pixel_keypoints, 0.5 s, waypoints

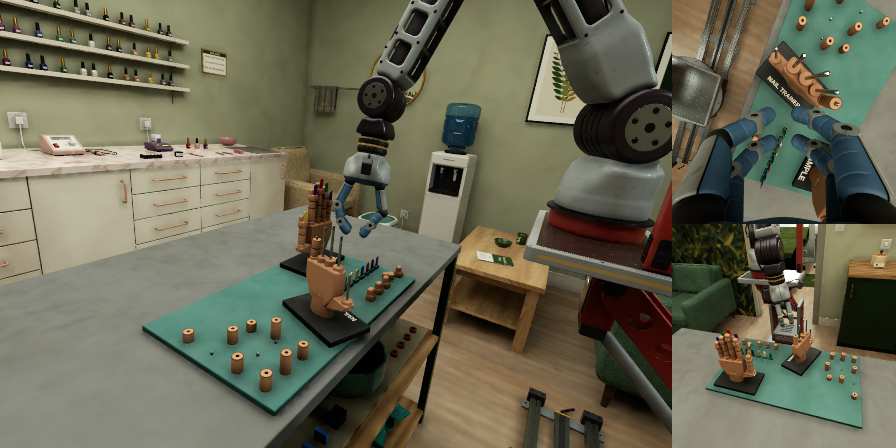R 40 7 724, -19 97 15, -98 -21 7, 17, tips 18 -17 147, 18 16 147, -18 16 146, -18 -17 146. Camera 412, 9 -95 -30

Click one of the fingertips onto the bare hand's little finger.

R549497573540579570527571585t500500500i500500500m500500500r500499500
